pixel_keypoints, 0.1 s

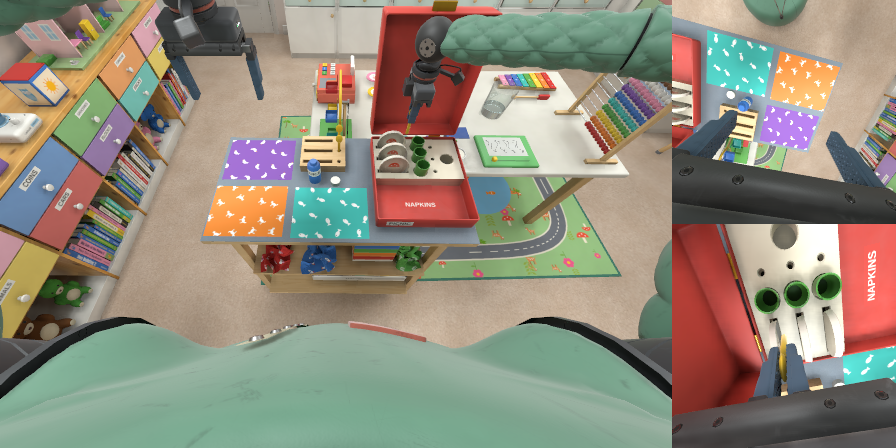R 229 -323 776, 0 49 87, -1 87 -49, 8. L -203 -247 477, 0 49 87, -100 0 0, 110. Base. Head 0 60. Camera 1458, 0 -49 -87

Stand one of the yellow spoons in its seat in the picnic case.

R603277506588333502590339508 L360184500 B500500500
